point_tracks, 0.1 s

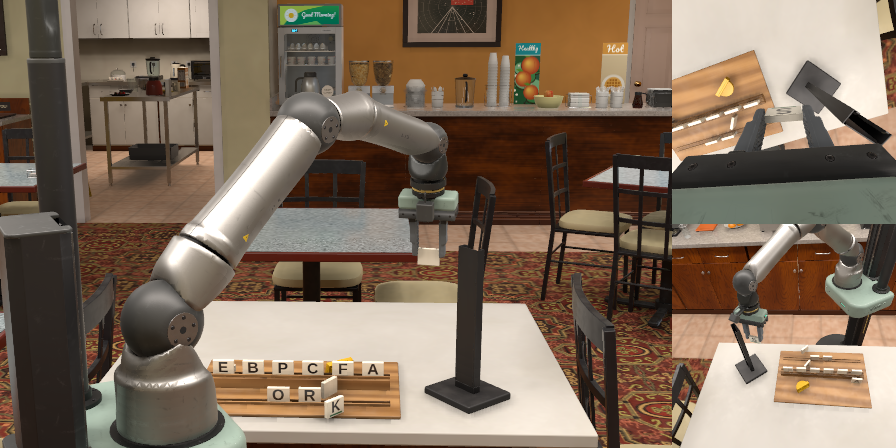R 186 51 1733, 5 93 37, 96 6 -27, 43. Base. Camera 729, -1 -98 -22
0: (427.3, 192.3, 1.688)
1: (412.4, 247.5, 1.741)
2: (443.5, 249.6, 1.724)
base: (0.000, 0.000, 0.000)

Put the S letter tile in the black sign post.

0: (433.2, 180.5, 1.673)
1: (422.7, 236.5, 1.727)
2: (447.7, 239.0, 1.706)
